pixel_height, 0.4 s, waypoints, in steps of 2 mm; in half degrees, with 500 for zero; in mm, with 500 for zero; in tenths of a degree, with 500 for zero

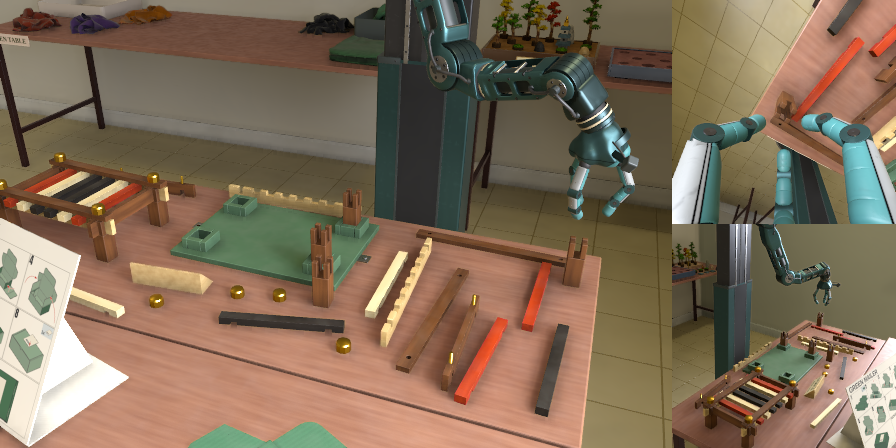R 456 553 1102, 0 100 0, -95 0 32, 49, tips 0 -33 152, 28 16 153, -28 16 152. Base. Camera 1466, 0 47 88, 100 0 0

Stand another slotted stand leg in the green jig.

R580240419500500500499t500500500i499499500m500500500 B500500500
